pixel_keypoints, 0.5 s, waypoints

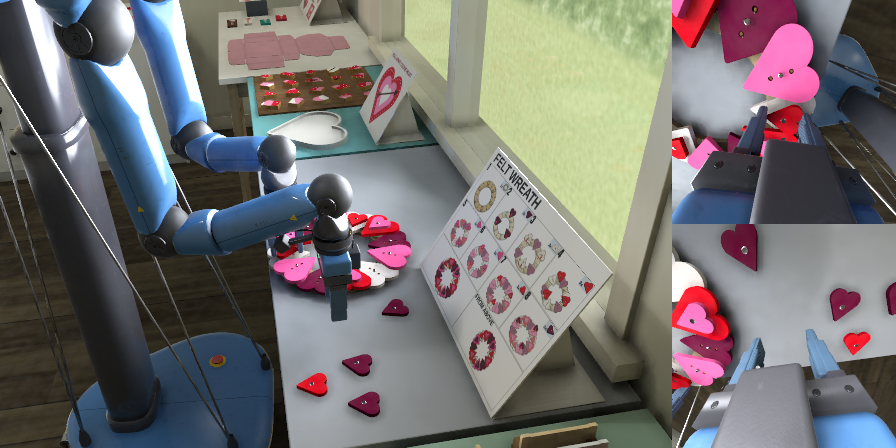R 0 143 1145, 4 85 53, 17 52 -84, 61. L -107 50 1356, 4 85 53, -98 13 -13, 47. Base. Camera 795, -4 -85 -53

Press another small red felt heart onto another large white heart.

R496534500495595500503635500 L446473507437546507464541507 B500500500
